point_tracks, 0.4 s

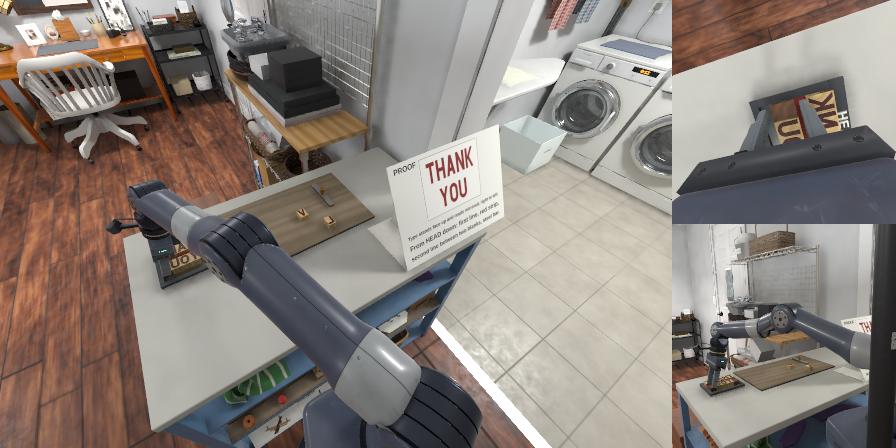R -465 110 778, -23 76 61, -54 -62 57, 45. Base. Head -12 47. Camera 687, 0 -68 -73
0: (156.6, 230.8, 0.704)
1: (165.8, 272.2, 0.759)
2: (161.1, 255.4, 0.796)
base: (0.000, 0.000, 0.000)
head: (-0.208, 0.821)

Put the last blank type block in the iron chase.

0: (166.7, 206.5, 0.682)
1: (179.8, 249.8, 0.743)
2: (174.3, 233.6, 0.780)
head: (-0.206, 0.821)
